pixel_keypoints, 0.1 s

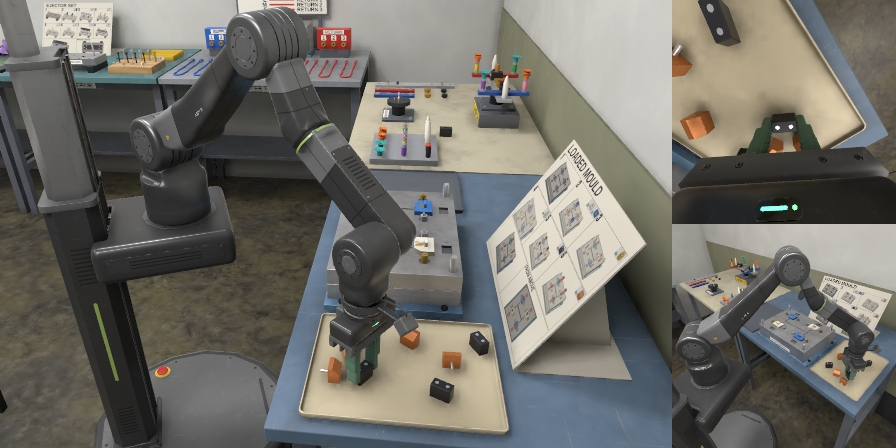R 44 239 921, 1 87 49, -68 37 -64, 33. Base. Camera 687, -2 -87 -49

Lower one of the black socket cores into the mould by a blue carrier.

R526624498534700494517721502 B500500500
